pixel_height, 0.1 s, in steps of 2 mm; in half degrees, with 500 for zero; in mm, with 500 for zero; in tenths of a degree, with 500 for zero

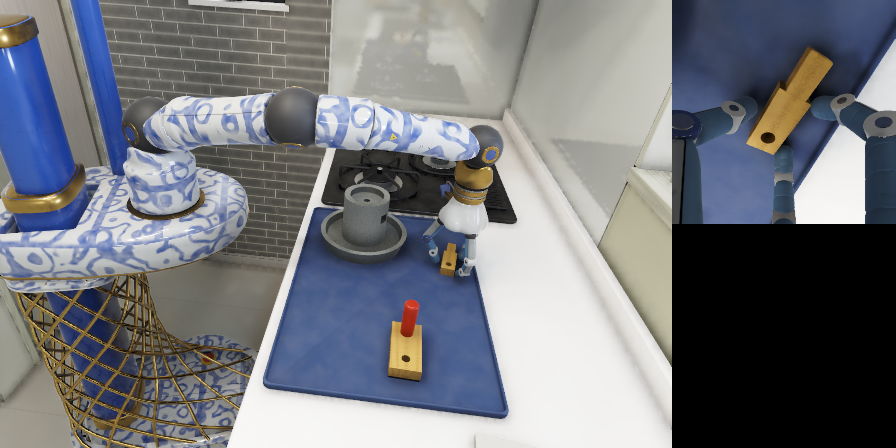R 267 556 730, 0 100 0, 95 0 -30, 51, tips 0 -34 147, 29 17 146, -29 17 147. Base. Camera 1429, 3 55 84, 100 -5 0

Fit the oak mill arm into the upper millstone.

R452261436500500500492t500505500i496498500m505497500 B500500500
